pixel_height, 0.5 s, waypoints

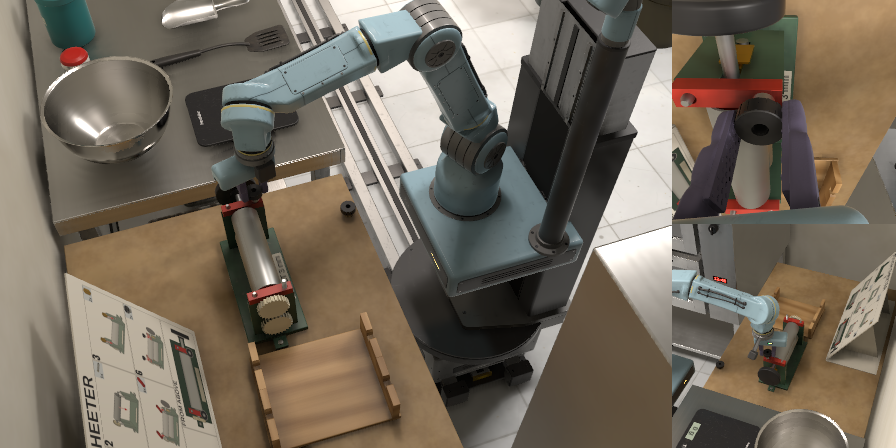R -163 1042 899, 0 100 0, 85 0 53, 28. Camera 1197, -2 79 61, 100 2 0

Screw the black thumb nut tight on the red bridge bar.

R260192154500619500492
